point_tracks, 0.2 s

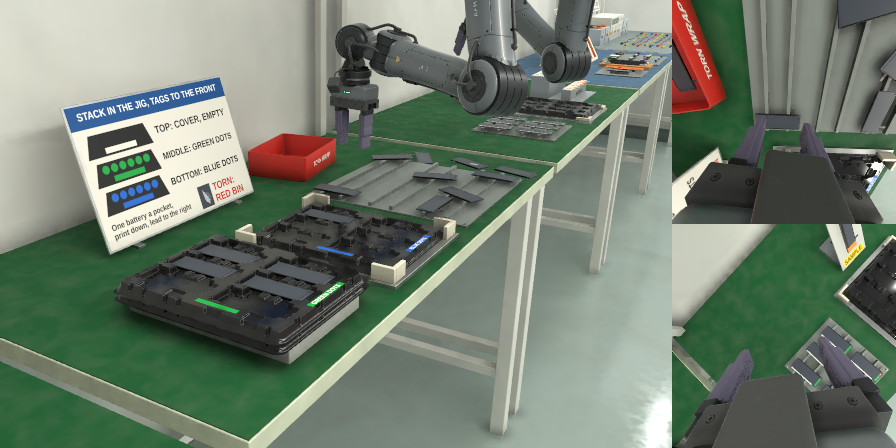R 407 -521 2093, -17 66 73, 93 -14 34, 94. L 37 -180 1519, -1 94 35, 77 23 -59, 50. Base. Camera 481, 1 -93 -36
0: (485.0, 12.2, 2.006)
1: (455.3, 48.9, 2.074)
2: (488.4, 46.7, 2.113)
10: (353.6, 83.6, 1.477)
11: (365.2, 142.2, 1.498)
12: (339.8, 137.0, 1.540)
base: (0.000, 0.000, 0.000)

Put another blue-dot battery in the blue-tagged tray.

0: (484.9, 12.0, 2.006)
1: (455.2, 48.7, 2.074)
2: (488.2, 46.6, 2.113)
10: (361.4, 79.2, 1.519)
11: (371.5, 136.5, 1.538)
12: (349.7, 130.8, 1.586)
